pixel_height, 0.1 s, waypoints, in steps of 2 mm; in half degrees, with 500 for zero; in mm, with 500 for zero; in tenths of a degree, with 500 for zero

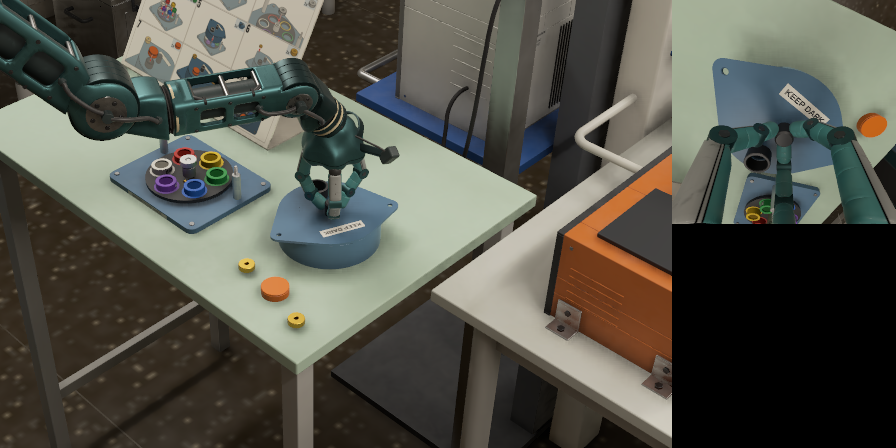R 7 1031 1381, 0 100 0, -82 0 -57, 16, tips 0 -16 149, 14 8 150, -14 8 150. Base. Camera 1979, 1 61 79, 100 -1 0

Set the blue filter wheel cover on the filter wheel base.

R331203475500499500485t500515492i478487484m522487485 B500500500
